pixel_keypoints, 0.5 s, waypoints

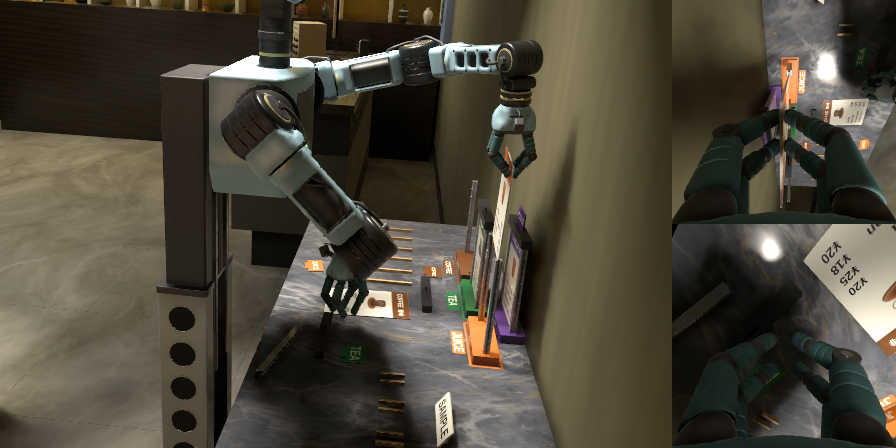R 17 191 1596, -5 94 34, 77 -18 61, 14, tips 18 -15 131, 19 15 131, -19 15 131, -19 -15 131. L 352 -112 1417, 2 92 40, -99 -4 13, 0, tips 19 6 129, 19 -8 130, -19 -9 129, -19 6 129. Base. Camera 782, 5 -94 -34

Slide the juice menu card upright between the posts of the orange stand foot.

R509551500500627499513619501t500500500i500500500m500501500r500500500 L675335512665421508675422508t500493497i500511495m500510495r500490495 B500500500
